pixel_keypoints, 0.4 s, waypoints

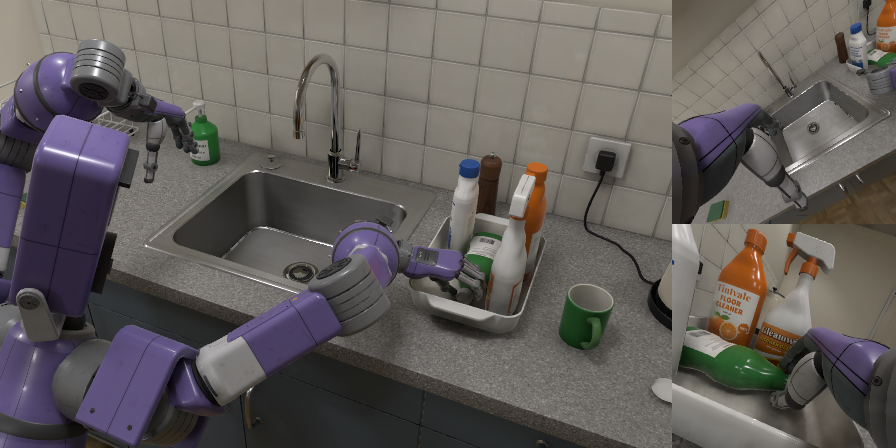R 251 124 1243, 57 63 52, 78 -22 -59, 40, tips 15 20 125, 21 74 126, 4 75 125, -12 75 122. L -285 -109 1102, 0 83 56, -43 50 -75, 96, tips 15 12 123, 21 -106 124, 4 -106 125, -13 -107 122. Camera 837, 0 -83 -56

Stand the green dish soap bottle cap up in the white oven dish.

R598539501615598500639591503t500505500i500497500m500498500r500497500 L325308500
